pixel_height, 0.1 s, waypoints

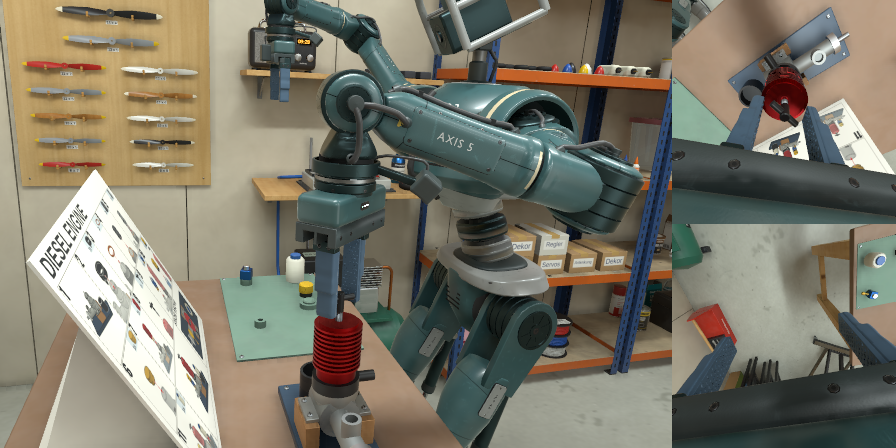R -134 35 1284, 0 100 0, 29 0 -96, 110. L 15 225 533, 0 100 0, -50 0 -87, 43. Base. Camera 403, 1 26 97, 100 -5 0

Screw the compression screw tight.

L339296178500469500500 B500499500
